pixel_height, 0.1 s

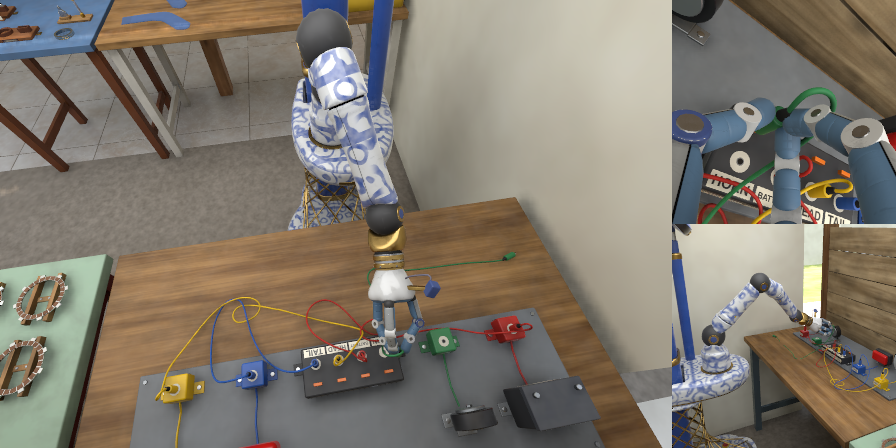R 104 617 102, 7 47 -88, -98 -14 -16, 5, tips 0 -16 146, 4 6 144, -7 7 146. Base. Camera 764, -2 85 52, 100 2 0

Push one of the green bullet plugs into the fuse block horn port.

R391345140500500500513t500524486i478484480m526482477 B500500500
